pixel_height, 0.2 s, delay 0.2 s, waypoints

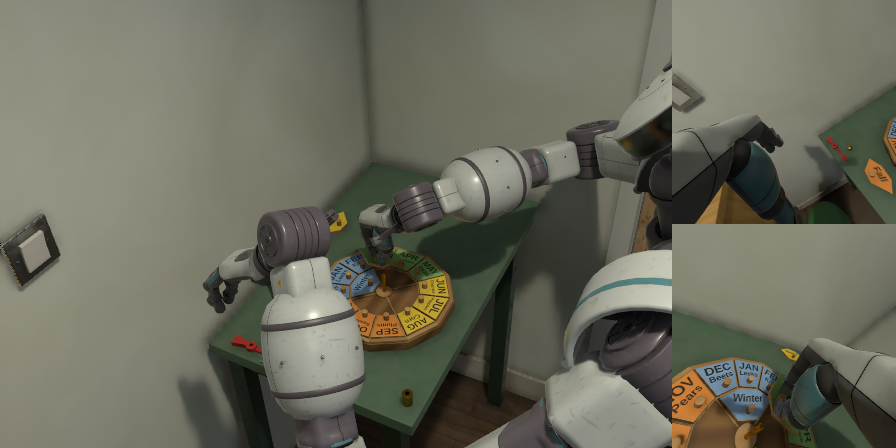R 11 1102 1284, -1 99 11, -52 -10 85, 0, tips 21 45 153, 24 73 154, 9 56 78. L -202 890 905, 0 100 0, 87 0 -50, 119, tips 21 14 152, 30 -130 154, 6 -130 154. Base. Camera 1205, -5 62 79, 100 8 0

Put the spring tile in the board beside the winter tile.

R390268069502515498500t501513496i502487496m500499501 L257311314 B500500500
